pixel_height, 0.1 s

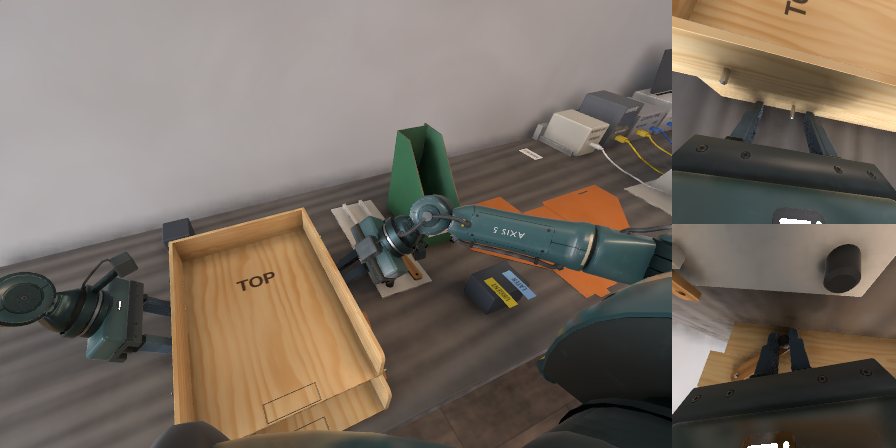R 6 468 377, -72 70 -3, 37 34 -87, 15. L -260 477 272, 59 77 26, 40 0 -92, 56. Base. Head -23 42. Camera 497, 0 67 75, 100 0 0

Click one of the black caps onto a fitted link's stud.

R333278026499499502485 L187325021501500498500 B500500500
